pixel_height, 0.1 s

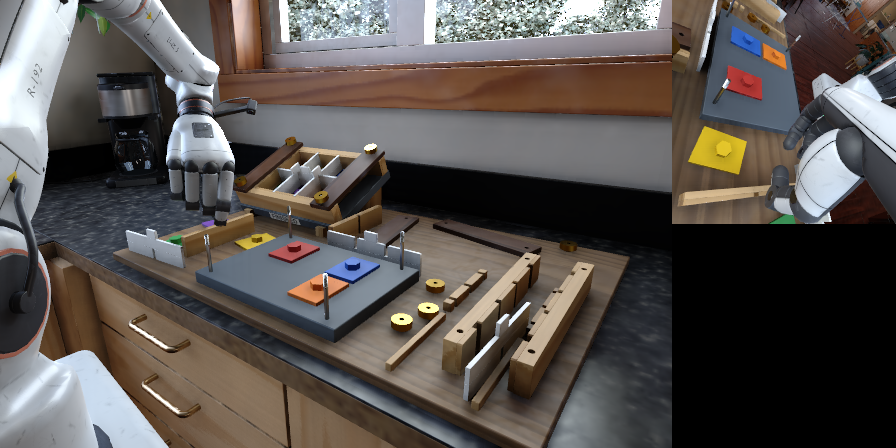R -229 260 775, -10 99 -4, 38 0 -92, 14, tips 24 42 154, 24 92 157, 9 61 105, -14 57 93, -30 56 83. Base. Camera 334, -1 33 94, 100 3 0

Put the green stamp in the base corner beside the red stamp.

R190219073498519507499t500501500i500500500m500500500r500500500l500499501 B500500500
